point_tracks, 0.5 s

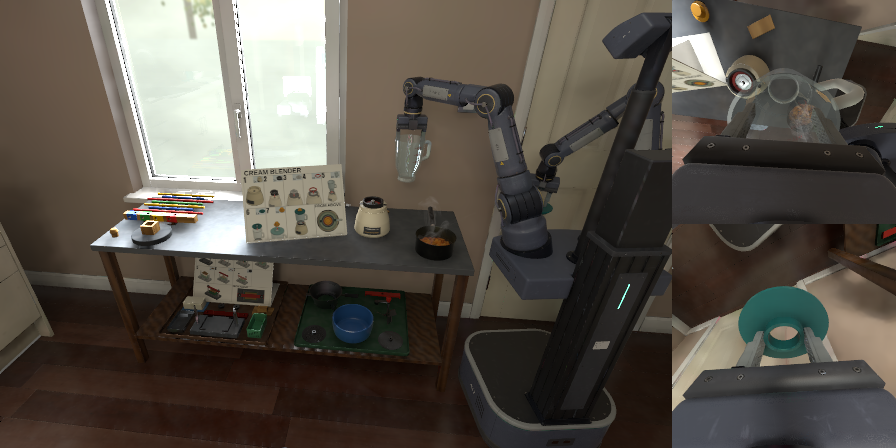R 824 -91 1551, 11 74 67, -91 -20 36, 55. L 290 -305 1488, 0 88 48, 100 2 -4, 80. Base. Camera 811, 0 -88 -48
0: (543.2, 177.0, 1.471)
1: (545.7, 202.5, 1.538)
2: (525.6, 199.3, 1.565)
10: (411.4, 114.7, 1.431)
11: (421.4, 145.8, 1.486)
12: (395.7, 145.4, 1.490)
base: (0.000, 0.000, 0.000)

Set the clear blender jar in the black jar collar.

0: (543.3, 177.0, 1.471)
1: (544.4, 202.3, 1.539)
2: (527.0, 199.5, 1.563)
10: (411.5, 114.4, 1.431)
11: (421.9, 145.5, 1.486)
12: (395.4, 145.2, 1.490)
base: (0.011, 0.000, 0.009)
